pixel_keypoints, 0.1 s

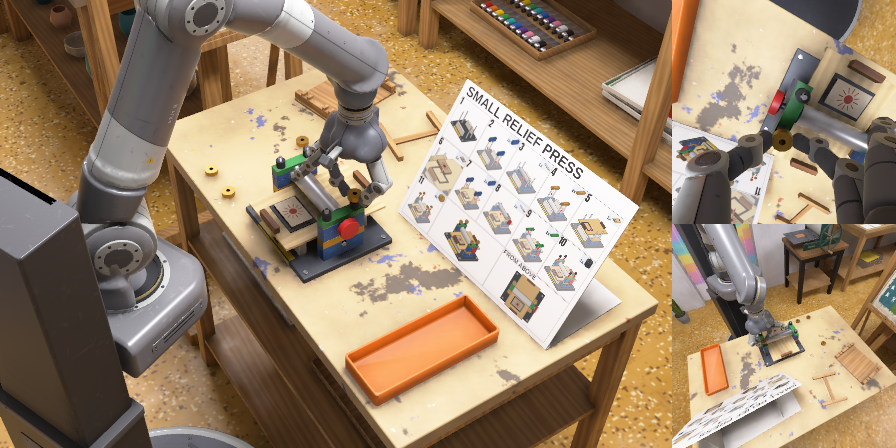R 33 -61 1690, 0 70 71, -81 -41 41, 21, tips 0 -25 176, 30 111 168, 0 19 177, -30 118 162. Base. Camera 1305, 0 -71 -71

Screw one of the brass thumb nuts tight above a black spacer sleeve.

R519373500521455501514442500t500509497i500498501m500488496r500492506 B500500500
